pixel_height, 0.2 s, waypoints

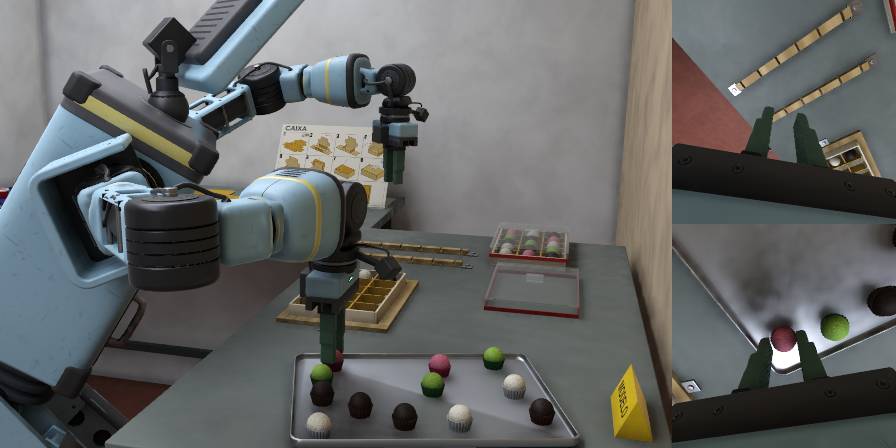R -1 425 1101, -1 100 0, -28 0 -96, 29. L 127 287 1769, 0 100 0, 48 0 -88, 25. Base. Camera 458, 0 22 98, 100 -1 0

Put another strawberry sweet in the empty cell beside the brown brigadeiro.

R331348034500500499497 L392177171500500500500 B500500500
